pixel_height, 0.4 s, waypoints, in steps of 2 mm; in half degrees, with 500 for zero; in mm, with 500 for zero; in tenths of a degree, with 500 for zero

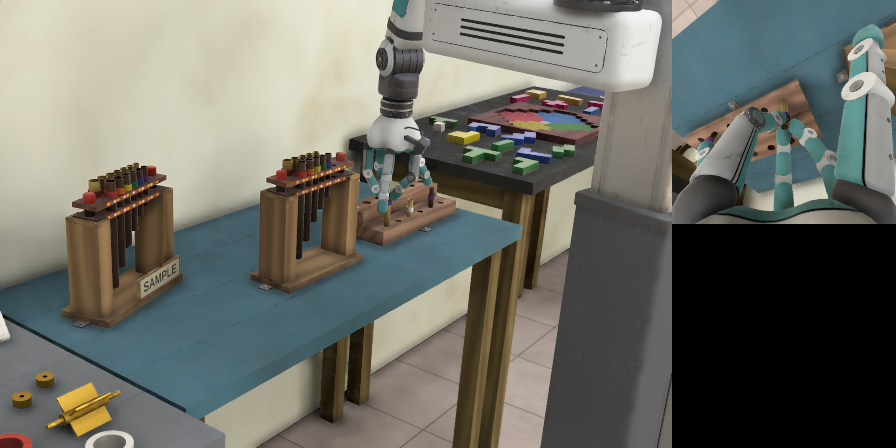R 127 513 1599, -1 100 0, -88 -1 48, 6, tips 0 -9 146, 102 -33 139, 7 10 146, -7 9 146, -102 -33 139. Base. Camera 1223, 2 34 94, 100 -5 0

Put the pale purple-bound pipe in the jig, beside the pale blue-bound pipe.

R381152396500500500494t500513493i492503505m491490492r508492493l508503505
